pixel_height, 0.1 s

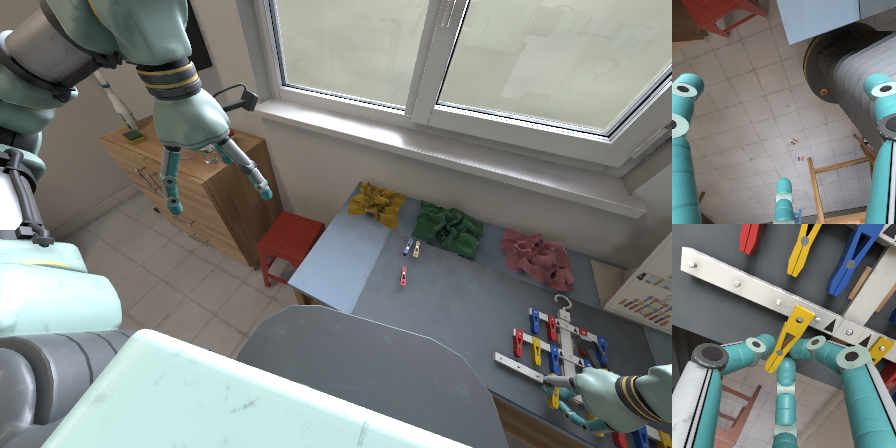R 491 626 28, -7 100 5, 81 9 -57, 13, tips 0 -17 146, 10 8 144, -11 9 144. L -199 256 310, 0 100 0, 96 0 -28, 142, tips 0 82 147, 71 -41 147, -71 -41 147. Base. Camera 675, 0 76 65, 100 0 0

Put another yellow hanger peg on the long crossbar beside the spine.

R567402040500488500487t500509496i497495497m503493497 L223183419
